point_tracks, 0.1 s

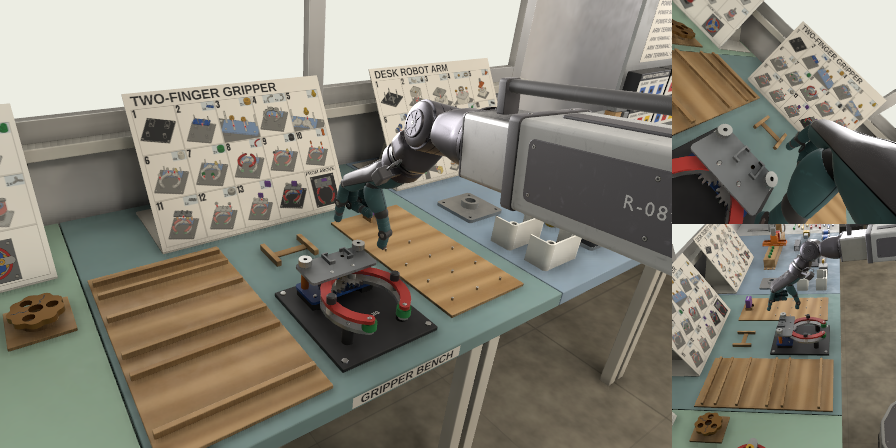R 38 6 839, -6 87 49, -68 -39 62, 57, tips 15 -5 122, 15 98 120, 7 36 86, -9 31 78, -18 32 70. Base. Camera 510, 5 -88 -48
0: (364.2, 159.5, 0.781)
1: (374.5, 236.3, 0.815)
2: (341.9, 217.9, 0.863)
3: (0.015, -0.005, 0.122)
4: (0.015, 0.098, 0.120)
5: (0.007, 0.036, 0.086)
6: (-0.009, 0.031, 0.078)
7: (-0.018, 0.032, 0.070)
base: (0.000, 0.000, 0.000)

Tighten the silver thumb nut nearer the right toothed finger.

0: (364.1, 161.2, 0.782)
1: (373.6, 235.1, 0.824)
2: (342.3, 221.8, 0.857)
3: (0.015, 0.004, 0.121)
4: (0.014, 0.089, 0.120)
6: (-0.008, 0.031, 0.077)
7: (-0.018, 0.032, 0.071)
